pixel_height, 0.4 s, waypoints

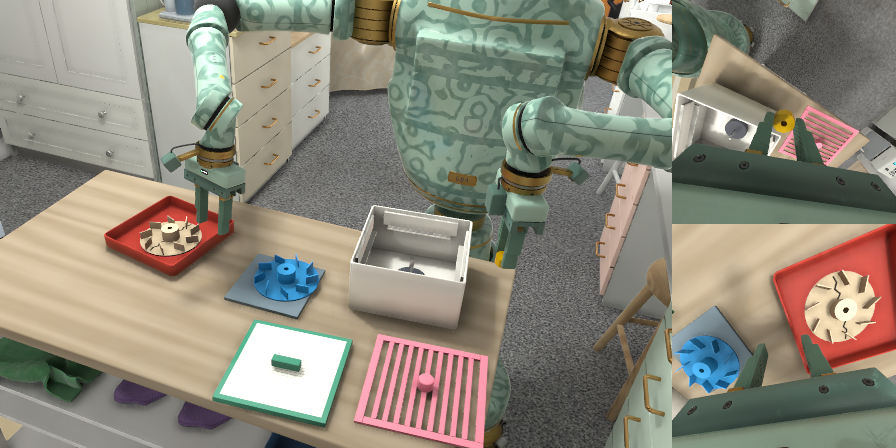R -208 616 916, -10 99 -11, -78 -1 62, 48. L 281 536 732, 0 100 -1, 0 -1 -100, 28. Base. Camera 693, 2 56 83, 100 -3 0

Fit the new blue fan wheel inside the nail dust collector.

R290239090501458500500 L505252157500500500494 B500500500
